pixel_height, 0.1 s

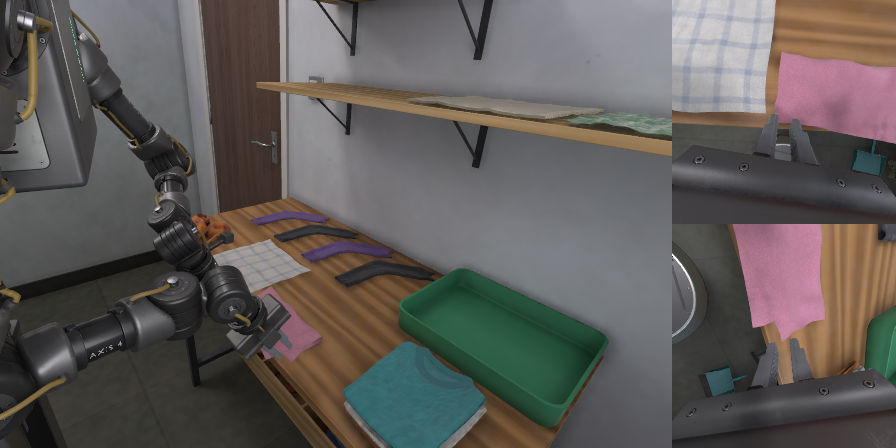R -86 539 559, 38 86 33, 65 -50 57, 18. L -236 540 734, 38 86 33, 54 9 -84, 18. Base. Camera 585, 2 41 91, 100 -5 0

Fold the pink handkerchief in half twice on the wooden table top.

R279345055500500500500 L229291054 B500500500
